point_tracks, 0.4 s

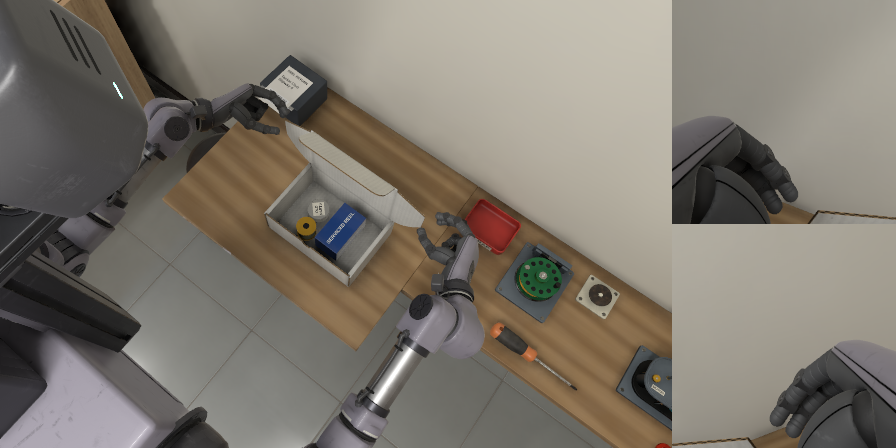R 184 5 1017, -49 -55 67, 83 -53 18, 29, tips 15 25 124, 22 69 126, 5 69 125, -11 40 66, -27 38 59. L -119 -213 1097, 85 42 32, -33 89 -31, 29, tips 15 -25 124, 22 -69 126, 5 -69 126, -11 -40 66, -27 -38 60. Base. Camera 1132, 1 -36 -93
0: (473.9, 263.6, 0.936)
1: (421.3, 232.5, 1.013)
2: (441.9, 218.8, 1.021)
3: (0.015, 0.025, 0.124)
4: (0.022, 0.069, 0.126)
5: (0.005, 0.069, 0.125)
6: (-0.011, 0.040, 0.066)
7: (-0.027, 0.038, 0.059)
10: (223.3, 89.8, 1.059)
11: (272.5, 129.1, 1.090)
12: (281.2, 109.2, 1.105)
13: (0.015, -0.025, 0.124)
14: (0.022, -0.069, 0.126)
15: (0.005, -0.069, 0.126)
16: (-0.011, -0.040, 0.066)
17: (-0.027, -0.038, 0.060)
base: (0.000, 0.000, 0.000)

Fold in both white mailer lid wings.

0: (455.8, 258.2, 0.949)
1: (410.4, 219.9, 1.020)
2: (425.6, 213.6, 1.031)
3: (0.015, 0.030, 0.125)
4: (0.021, 0.058, 0.126)
5: (0.005, 0.060, 0.125)
6: (-0.012, 0.040, 0.066)
10: (232.6, 103.2, 1.059)
11: (286.4, 133.9, 1.084)
12: (290.1, 121.5, 1.100)
13: (0.015, -0.032, 0.124)
14: (0.021, -0.058, 0.126)
15: (0.005, -0.058, 0.126)
16: (-0.012, -0.040, 0.065)
